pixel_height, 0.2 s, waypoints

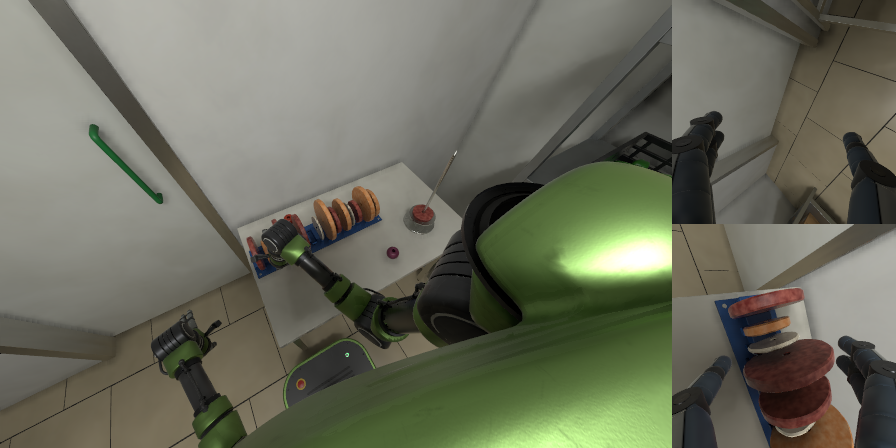R -234 733 392, -43 71 56, -21 -68 71, 116, tips 0 -67 145, 12 66 147, -12 66 147. L -485 879 138, -45 78 44, 54 63 -56, 126, tips 0 75 145, 12 -74 147, -12 -74 147. Base. Head -29 56. Camera 922, 0 83 56, 100 0 0

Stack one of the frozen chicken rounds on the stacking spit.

R266252105496494478501t500500500i500500501m500500500 L199329042500500500500 B500500500 E503502
